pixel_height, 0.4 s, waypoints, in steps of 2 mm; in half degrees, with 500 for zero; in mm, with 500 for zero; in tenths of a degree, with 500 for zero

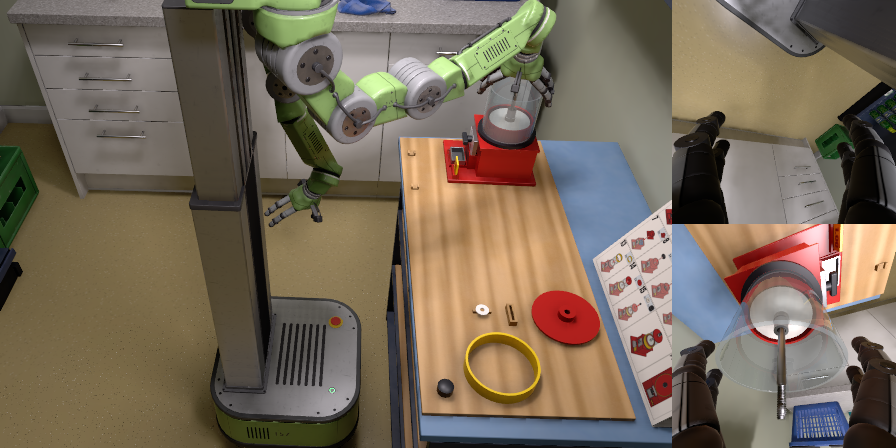R 452 846 1338, 13 91 39, -95 -1 32, 126, tips 19 -83 141, 18 82 142, -18 82 142, -18 -82 142. L -119 1328 1398, -43 87 26, -82 -25 -51, 126, tips 18 74 147, 18 -74 147, -18 -74 147, -18 74 147. Base. Camera 1939, 1 70 71, 100 -1 0

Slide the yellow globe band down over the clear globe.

R516089558492499500500t500499500i500502499m500501499r500499499 L290213306500500500500
